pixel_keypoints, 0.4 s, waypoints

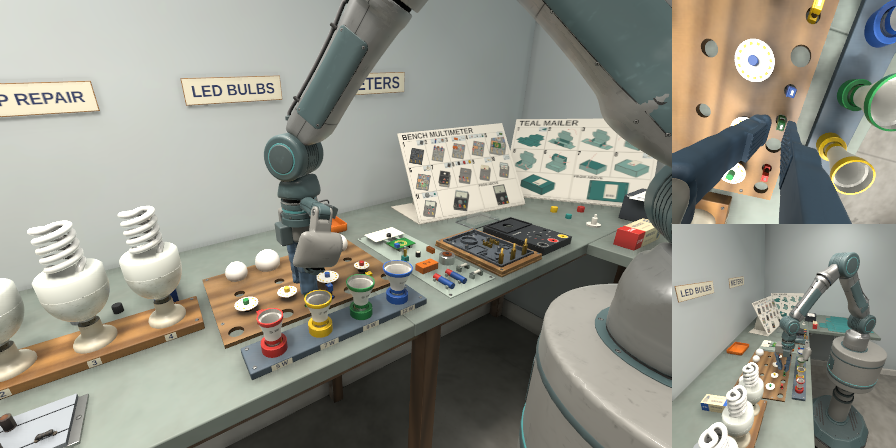R -54 117 626, 6 93 37, 48 30 -83, 18. Base. Camera 385, -6 -93 -37

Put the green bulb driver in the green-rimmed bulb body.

R465507499467586501475599501 B500500500
